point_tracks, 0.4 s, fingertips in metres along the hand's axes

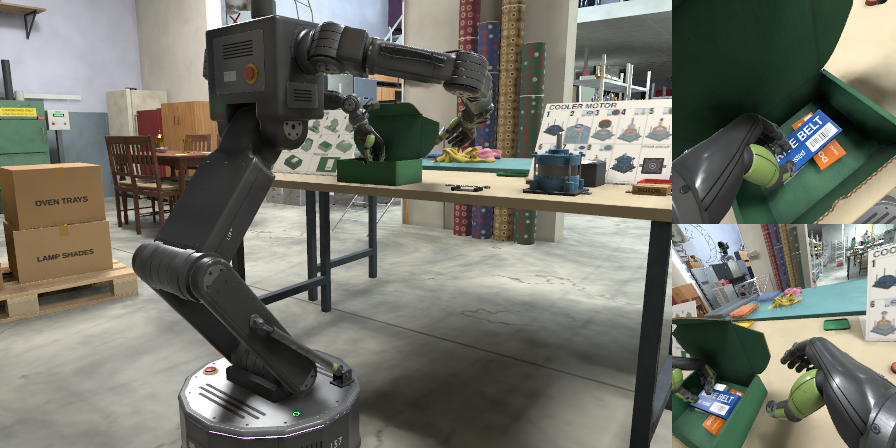R 350 -274 1682, -58 51 63, 61 -25 75, 60, tips 15 9 125, 21 84 125, 4 84 125, -12 85 122, -28 87 109. L 132 -213 1829, -5 99 -16, -76 -14 -64, 15, tips 16 -33 123, 21 -62 124, 4 -64 125, -12 -67 122, -28 -69 109. Base. Camera 968, -1 -98 -18
0: (470.7, 114.6, 1.606)
1: (437.4, 140.1, 1.652)
2: (448.6, 137.0, 1.712)
3 thumb: (0.015, 0.009, 0.125)
4 index: (0.021, 0.084, 0.125)
5 middle: (0.004, 0.084, 0.125)
6 ring: (-0.012, 0.085, 0.122)
7 little: (-0.028, 0.087, 0.109)
10: (373.8, 129.9, 1.848)
11: (368.9, 161.5, 1.818)
12: (376.1, 163.6, 1.841)
13 thumb: (0.016, -0.033, 0.123)
14 index: (0.021, -0.062, 0.124)
15 middle: (0.004, -0.064, 0.125)
16 ring: (-0.012, -0.067, 0.122)
17 little: (-0.028, -0.069, 0.109)
base: (0.000, 0.000, 0.000)

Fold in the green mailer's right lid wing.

0: (462.9, 115.3, 1.648)
1: (430.5, 139.7, 1.695)
2: (442.0, 136.9, 1.755)
10: (373.7, 133.5, 1.851)
11: (367.7, 164.8, 1.818)
12: (376.7, 167.4, 1.847)
13 thumb: (0.015, -0.027, 0.125)
14 index: (0.021, -0.067, 0.125)
15 middle: (0.004, -0.067, 0.126)
